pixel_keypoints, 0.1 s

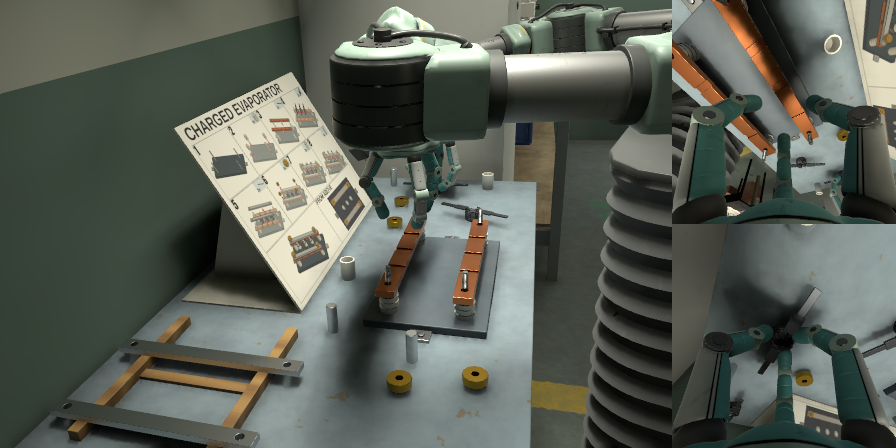R 202 -83 1212, 8 92 39, -30 40 -87, 24, tips 0 -23 145, 16 10 144, -16 10 144. L 106 -20 875, 9 92 37, -95 -4 32, 57, tips 0 37 146, 32 -18 146, -32 -18 146. Base. Camera 1289, -8 -92 -39

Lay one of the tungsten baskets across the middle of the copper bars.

R597332489599415485597422495t500523488i478483485m521484486 L562356478542476480589479480t500496500i496502500m504502500
